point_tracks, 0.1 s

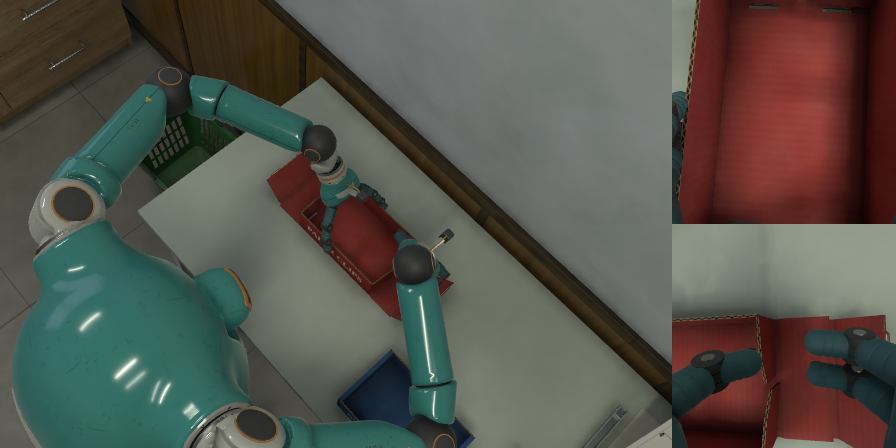R 176 65 1403, 18 -2 98, 68 73 -11, 27, tips 0 -23 129, 12 20 131, -12 22 130. L 44 -3 1474, 34 65 68, -71 65 -27, 126, tips 0 86 138, 12 -71 148, -12 -73 147. Base. Camera 1401, 5 -40 -91
0: (416.9, 259.1, 1.285)
1: (412.6, 246.4, 1.405)
2: (428.4, 263.0, 1.400)
3: (0.000, -0.023, 0.129)
4: (0.012, 0.020, 0.131)
5: (-0.012, 0.022, 0.130)
10: (336.9, 183.2, 1.393)
11: (331.4, 243.6, 1.455)
12: (378.9, 199.9, 1.494)
13: (0.000, 0.086, 0.138)
14: (0.012, -0.071, 0.148)
15: (-0.012, -0.073, 0.147)
base: (0.000, 0.000, 0.000)

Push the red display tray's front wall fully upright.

0: (430.8, 263.0, 1.272)
1: (421.2, 249.6, 1.393)
2: (437.6, 267.7, 1.390)
3: (0.000, -0.024, 0.129)
4: (0.012, 0.023, 0.131)
5: (-0.012, 0.023, 0.131)
10: (336.4, 185.6, 1.398)
11: (330.2, 245.8, 1.459)
12: (377.7, 203.0, 1.500)
13: (0.000, 0.084, 0.140)
14: (0.012, -0.064, 0.150)
15: (-0.012, -0.069, 0.149)
